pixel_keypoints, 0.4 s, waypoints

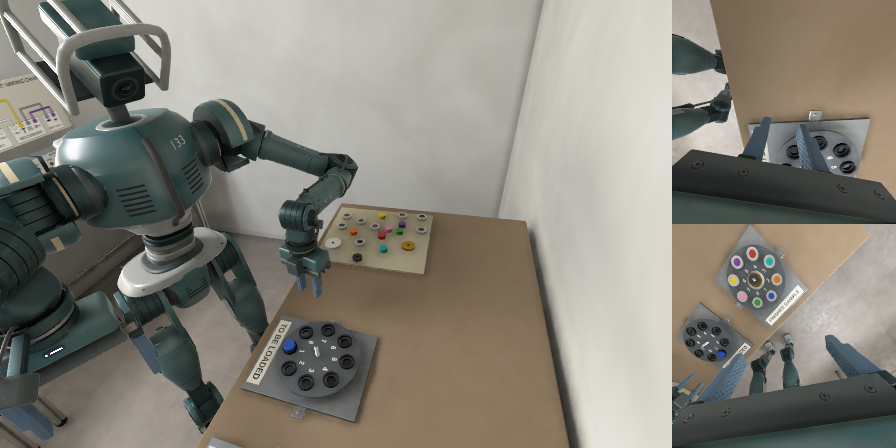R -283 204 417, 9 82 57, -78 41 -47, 110. L -63 155 832, 8 82 56, 82 26 -51, 37. Base. Camera 1542, -9 -82 -56

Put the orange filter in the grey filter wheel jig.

R211653501321701501203805500 L491480646 B500500500
